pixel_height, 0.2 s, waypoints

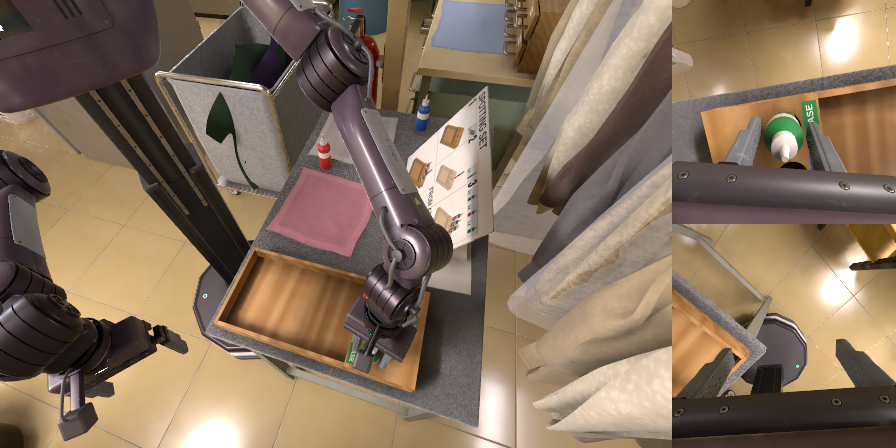R -341 521 85, 0 100 0, -85 0 -52, 110. L 31 624 123, -13 97 -22, -85 0 53, 49. Base. Camera 701, -5 83 56, 100 6 0

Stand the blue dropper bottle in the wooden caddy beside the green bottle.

R144366180 L370351077 B500500500
